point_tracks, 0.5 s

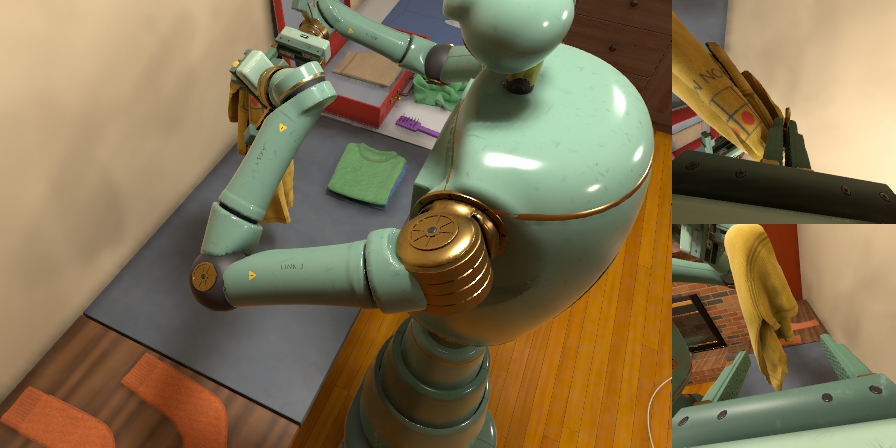R -115 -306 1090, -46 81 -36, -89 -40 24, 91. L -164 -247 894, -57 -29 76, -56 -54 -63, 5. Base. Camera 1862, 1 -63 -78
0: (307.7, 39.7, 1.133)
1: (303.3, 87.2, 1.076)
2: (258.1, 69.9, 1.103)
10: (273.8, 86.6, 0.802)
11: (235.5, 75.3, 0.886)
12: (245.1, 85.5, 0.902)
base: (0.000, 0.000, 0.000)

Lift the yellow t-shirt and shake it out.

0: (300.2, 31.4, 1.096)
1: (294.9, 78.2, 1.036)
2: (249.3, 61.6, 1.062)
10: (274.0, 86.7, 0.802)
11: (236.5, 76.2, 0.887)
12: (244.3, 84.4, 0.900)
